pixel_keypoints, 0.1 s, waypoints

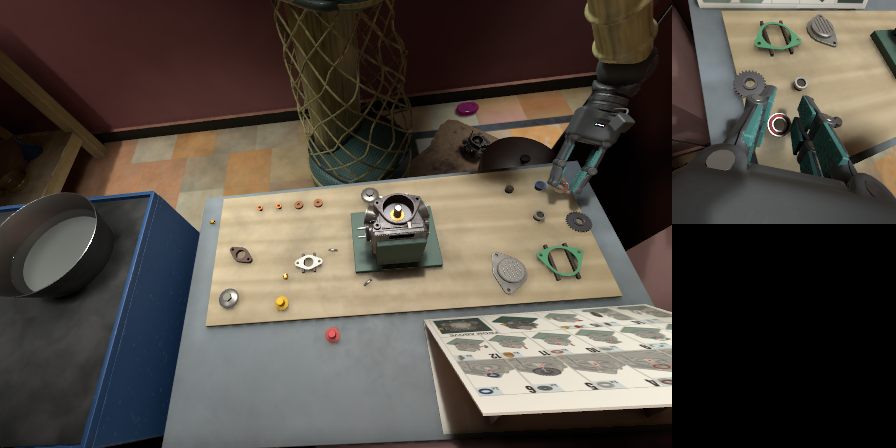R 498 -93 683, -24 91 34, -89 -35 30, 30. Camera 670, -10 -47 -87

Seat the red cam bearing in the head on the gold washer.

R704324410687423417663412415
